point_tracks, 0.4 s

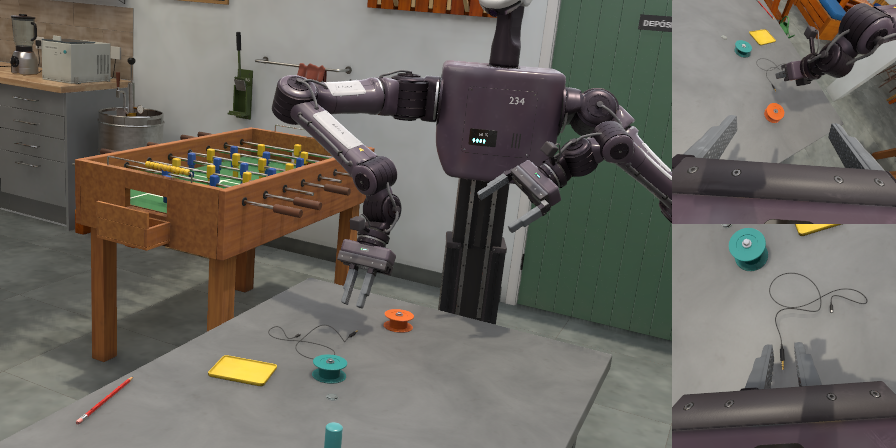R 37 161 1681, -30 93 -21, -89 -19 42, 24. L 348 -31 1710, -84 54 -3, -41 -59 69, 110. Base. Camera 688, 7 -96 -27
0: (369.2, 245.9, 1.707)
1: (362.0, 301.6, 1.672)
2: (343.2, 296.7, 1.691)
10: (544.0, 178.4, 1.714)
11: (481.2, 191.5, 1.755)
12: (514.6, 226.8, 1.665)
base: (0.000, 0.000, 0.000)

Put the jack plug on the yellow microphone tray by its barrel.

0: (372.4, 251.9, 1.714)
1: (365.5, 307.4, 1.679)
2: (346.7, 302.6, 1.697)
10: (543.7, 178.2, 1.714)
11: (481.0, 191.3, 1.756)
12: (514.3, 226.4, 1.665)
